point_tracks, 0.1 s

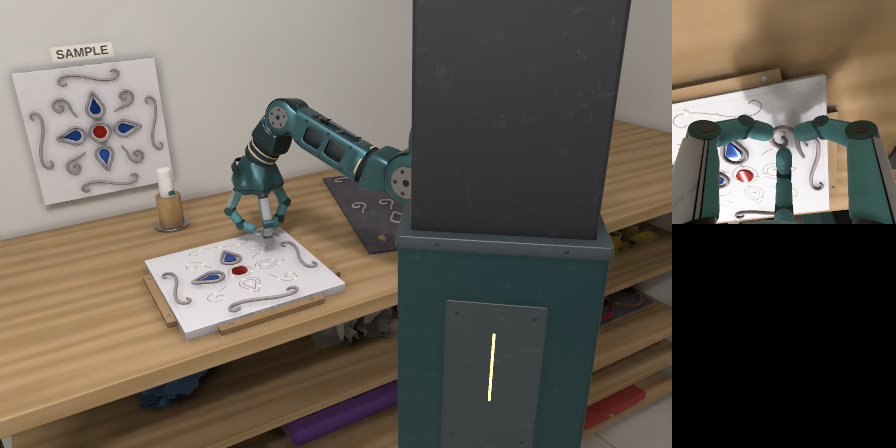R -142 18 1196, 5 91 41, 98 4 -21, 27, tips 0 -22 136, 18 10 137, -19 11 136. Base. Camera 538, -4 -91 -41
0: (256.1, 174.1, 1.147)
1: (251.1, 231.4, 1.201)
2: (273.9, 232.5, 1.191)
3: (0.000, -0.022, 0.136)
4: (0.018, 0.010, 0.137)
5: (-0.019, 0.011, 0.136)
base: (0.000, 0.000, 0.000)

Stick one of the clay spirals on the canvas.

0: (226.9, 181.2, 1.115)
1: (226.1, 240.4, 1.166)
2: (242.2, 240.5, 1.163)
3: (0.000, -0.020, 0.135)
4: (0.013, 0.008, 0.133)
5: (-0.014, 0.008, 0.133)
